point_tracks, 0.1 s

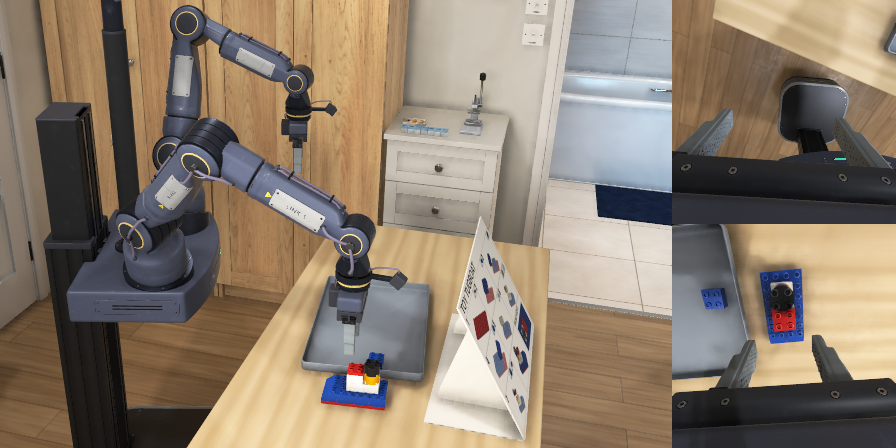R 31 225 1526, -2 91 41, -15 41 -90, 60. L -102 -169 2106, -3 91 42, 2 42 -91, 110. Camera 1798, 2 -91 -42
0: (352.5, 284.4, 1.476)
1: (353.4, 327.5, 1.562)
2: (347.9, 349.6, 1.490)
10: (297.5, 117.3, 2.056)
11: (296.7, 168.8, 2.047)
12: (297.7, 152.0, 2.165)

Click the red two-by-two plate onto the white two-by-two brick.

0: (342.8, 267.6, 1.467)
1: (344.1, 311.8, 1.552)
2: (338.2, 333.3, 1.481)
10: (297.5, 117.3, 2.056)
11: (296.8, 168.8, 2.047)
12: (297.8, 152.1, 2.165)
